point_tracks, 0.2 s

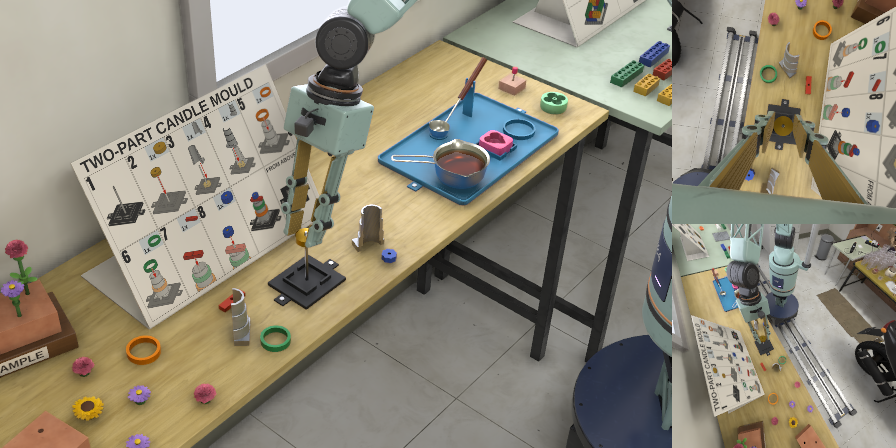R -53 4 1770, -20 88 42, -75 -42 52, 37. Camera 1253, 0 -78 -63
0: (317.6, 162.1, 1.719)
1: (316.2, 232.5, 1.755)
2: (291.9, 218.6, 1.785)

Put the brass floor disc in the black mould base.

0: (317.8, 161.9, 1.720)
1: (314.6, 231.4, 1.757)
2: (293.5, 219.3, 1.783)
